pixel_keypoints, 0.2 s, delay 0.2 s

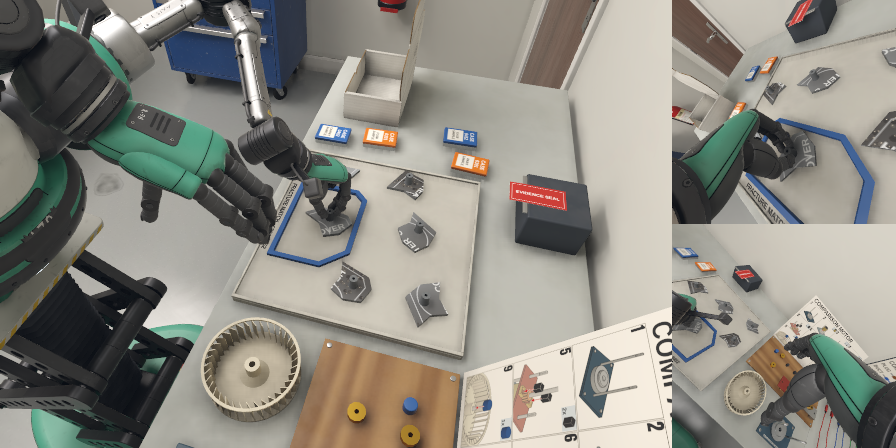R -131 -10 456, -2 67 74, 100 3 0, 96, tips 15 -12 123, 21 106 124, 4 106 125, -13 107 122, -28 104 102. L -12 -27 840, -1 66 75, -83 41 -38, 8, tips 15 -34 124, 24 -57 125, 7 -57 125, -10 -40 64, -22 -39 58. Base. Camera 653, 2 -66 -75

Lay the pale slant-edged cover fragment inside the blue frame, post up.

R343334500t500500500 L493402496489479498497472495t500495499i499503499m500503499r500500498l501500498
